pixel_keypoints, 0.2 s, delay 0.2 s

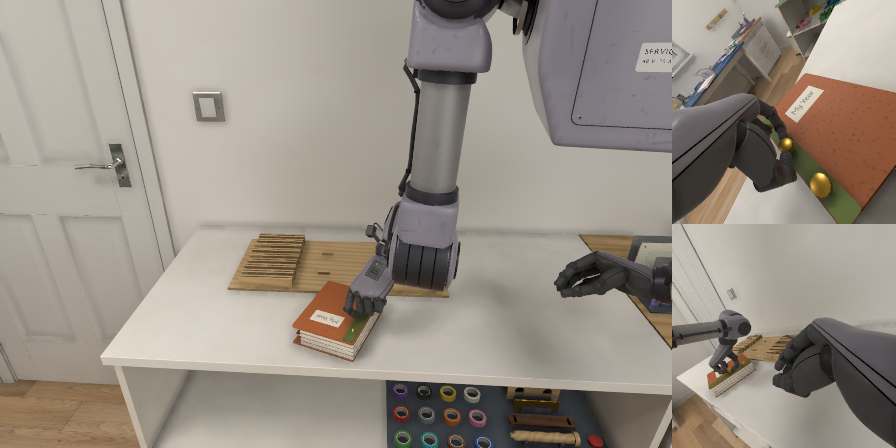R 426 118 834, -84 46 28, -9 -62 78, 4, tips 15 37 125, 21 57 125, 5 57 125, -12 57 122, -30 58 110. L 64 199 988, 2 89 46, 70 -35 63, 8, tips 16 -30 108, 22 -60 110, 5 -45 62, -12 -43 56, -28 -40 51. Base. Camera 690, -2 -89 -46

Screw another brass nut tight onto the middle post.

R792551500t500500500i500500500m500499500r500500500l500500500 L528567501531632499525637504t501493498i499508496m500500500r500500500l500500500 B500500500
